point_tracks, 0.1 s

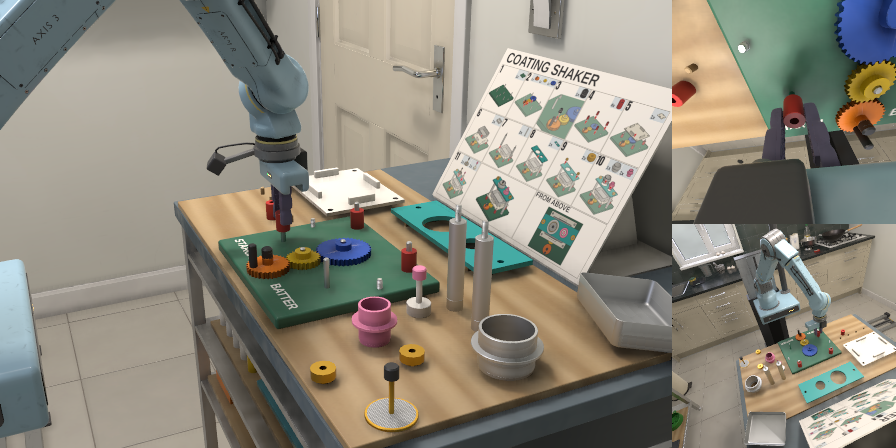R -86 -20 1192, 2 93 38, 40 34 -85, 20. Camera 1367, -2 -93 -38
0: (275.2, 135.1, 1.147)
1: (274.8, 206.1, 1.209)
2: (283.7, 214.5, 1.175)

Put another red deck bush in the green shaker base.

0: (275.7, 144.1, 1.152)
1: (277.4, 216.5, 1.206)
2: (281.9, 220.8, 1.188)
